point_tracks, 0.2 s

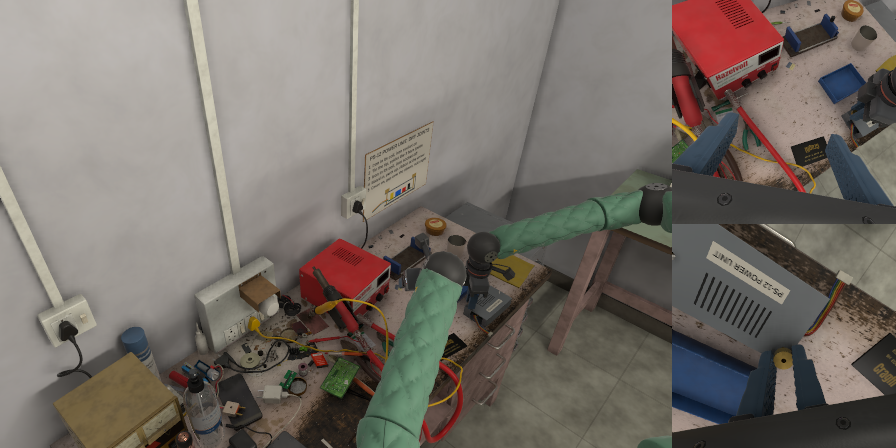R 403 233 1445, 0 81 59, -5 59 -81, 17. L 206 142 1166, -4 21 98, 100 -5 5, 84. Base. Camera 1095, 0 -81 -59
0: (477.0, 270.9, 1.374)
1: (468.9, 296.6, 1.459)
2: (471.0, 305.5, 1.430)
10: (432.0, 276.8, 1.049)
11: (441.5, 280.7, 1.169)
12: (398.9, 283.0, 1.164)
base: (0.000, 0.000, 0.000)

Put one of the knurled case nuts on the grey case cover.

0: (476.8, 271.0, 1.375)
1: (468.9, 297.5, 1.458)
2: (470.7, 304.9, 1.433)
10: (431.9, 276.8, 1.049)
11: (441.4, 280.7, 1.169)
12: (398.9, 283.0, 1.164)
